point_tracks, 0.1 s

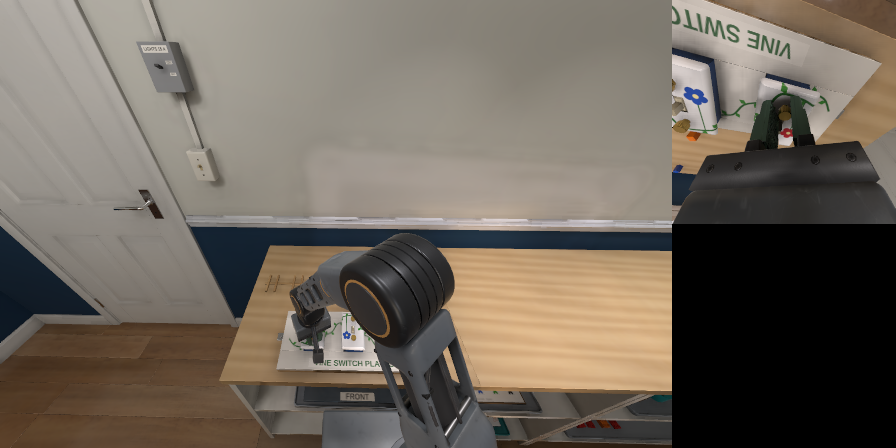R -67 328 659, 0 80 60, -90 26 -34, 19. Base. Camera 730, 0 -80 -60
0: (309.4, 311.4, 0.587)
1: (318.3, 331.7, 0.665)
2: (306.0, 337.3, 0.652)
base: (0.000, 0.000, 0.000)

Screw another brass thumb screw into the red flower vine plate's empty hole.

0: (309.3, 311.4, 0.587)
1: (315.3, 333.0, 0.662)
2: (309.0, 335.9, 0.655)
